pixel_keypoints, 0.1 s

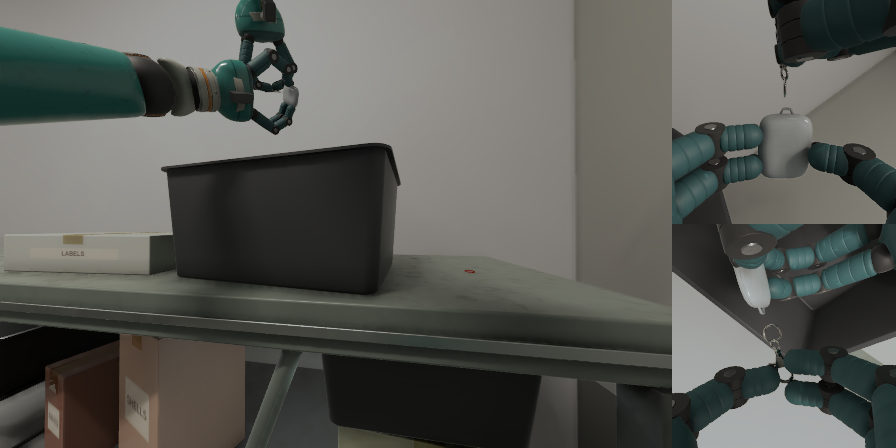R -138 -283 490, 4 86 51, -86 29 -42, 2, tips 0 -11 130, 12 8 131, -12 8 131. L -88 -253 451, 72 -30 62, 18 -79 -59, 29, tips 0 24 130, 12 -22 131, -12 -22 131. Camera 100, 0 -100 1

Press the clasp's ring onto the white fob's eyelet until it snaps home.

R425195509441303497434304503t500506497i500495497m500496498 L394304502456294511455323492t500488492i500508496m500507497
